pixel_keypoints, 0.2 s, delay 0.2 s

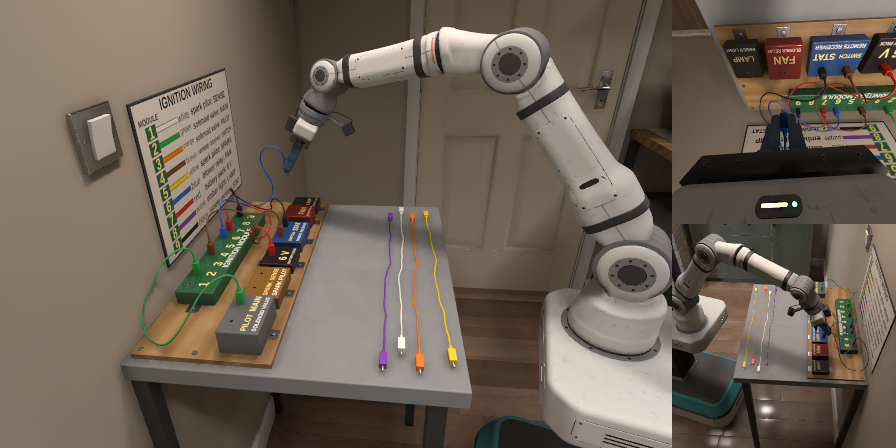R -111 -144 1020, -45 76 47, -9 48 -87, 11. Base. Camera 1350, -4 -89 -46

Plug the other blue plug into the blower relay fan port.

R483395532458449524457454533 B500500500
